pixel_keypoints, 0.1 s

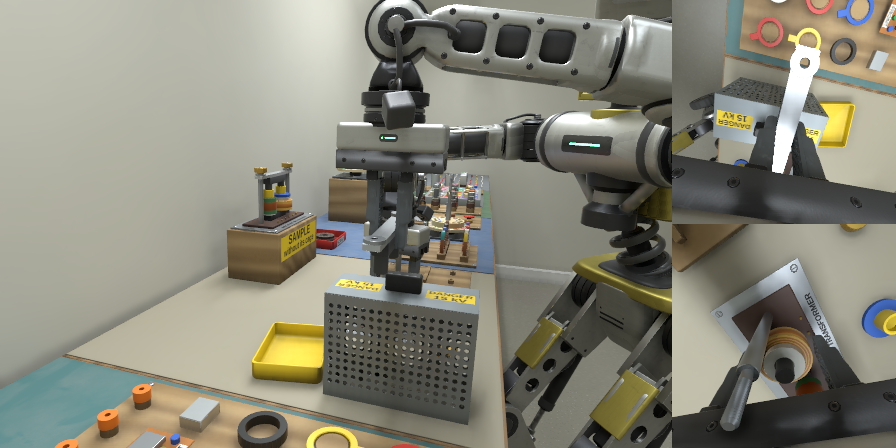R 107 118 824, -2 98 21, 83 13 -55, 63. L 57 13 487, -2 97 22, -95 -9 30, 17. Base. Camera 335, 2 -98 -22

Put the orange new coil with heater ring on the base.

R559495498 L556349500542513494559516505 B500500500
